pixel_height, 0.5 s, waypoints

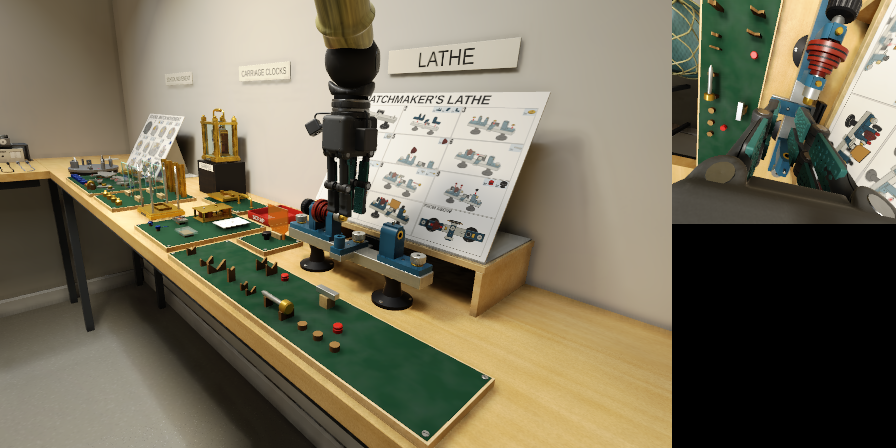R 24 157 653, 0 100 0, 73 0 68, 23. Base. Camera 305, 1 29 96, 100 -3 0

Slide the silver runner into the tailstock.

R297279065500500500507 B500500500
